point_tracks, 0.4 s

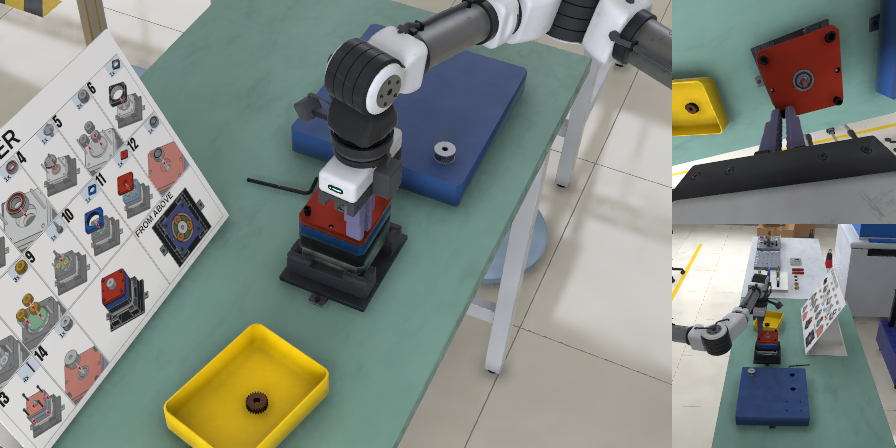R 28 0 1236, -1 69 73, 51 -62 59, 8. Camera 1024, 1 -68 -73
0: (360.5, 149.4, 1.149)
1: (352.2, 230.6, 1.228)
2: (363.7, 216.3, 1.244)

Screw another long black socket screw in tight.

0: (360.3, 149.4, 1.149)
1: (349.6, 224.0, 1.235)
2: (366.4, 222.6, 1.237)
